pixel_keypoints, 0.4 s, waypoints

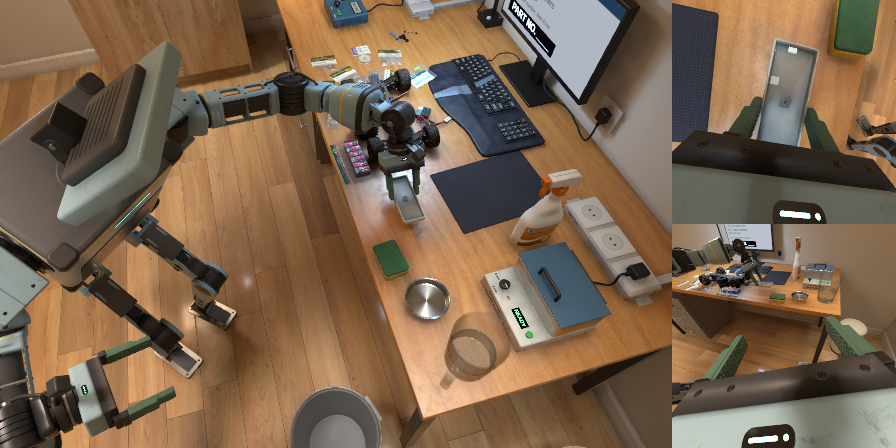R -312 248 777, 81 -30 51, 58 54 -61, 110. L 185 -86 1226, 14 86 49, -97 23 -11, 60. Camera 1797, -3 -55 -84

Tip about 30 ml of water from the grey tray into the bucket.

R244764500 L559391489551457491576448490
